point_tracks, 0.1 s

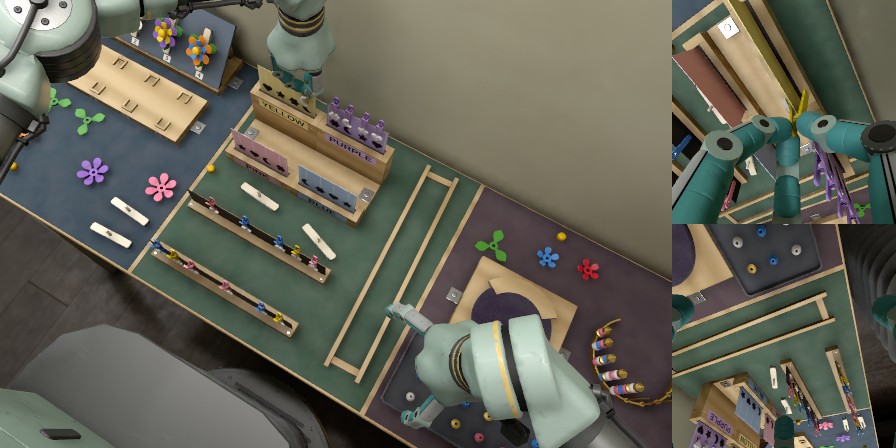R 120 173 685, -14 22 97, -98 9 -16, 135, tips 0 -76 146, 65 37 147, -65 38 146. L -52 -216 844, -5 34 94, 50 -80 32, 3, tips 0 19 145, 4 1 146, -6 0 145. Base. Camera 897, 3 -36 -93
0: (464.0, 361.8, 0.570)
1: (485.9, 351.2, 0.698)
2: (369.8, 367.3, 0.673)
3: (0.000, -0.076, 0.146)
4: (0.065, 0.037, 0.147)
5: (-0.065, 0.038, 0.146)
10: (300.7, 33.8, 0.731)
11: (305.3, 80.1, 0.848)
12: (297.7, 90.7, 0.840)
13: (0.000, 0.019, 0.145)
14: (0.004, 0.001, 0.146)
15: (-0.006, 0.000, 0.145)
base: (0.000, 0.000, 0.000)

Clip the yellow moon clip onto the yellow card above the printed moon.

0: (464.0, 361.8, 0.570)
1: (486.0, 351.1, 0.698)
2: (369.6, 367.3, 0.673)
5: (-0.066, 0.038, 0.146)
10: (300.6, 33.9, 0.732)
11: (309.1, 74.8, 0.852)
12: (293.7, 96.2, 0.837)
13: (0.000, -0.003, 0.132)
14: (-0.028, 0.016, 0.116)
15: (0.024, 0.014, 0.117)
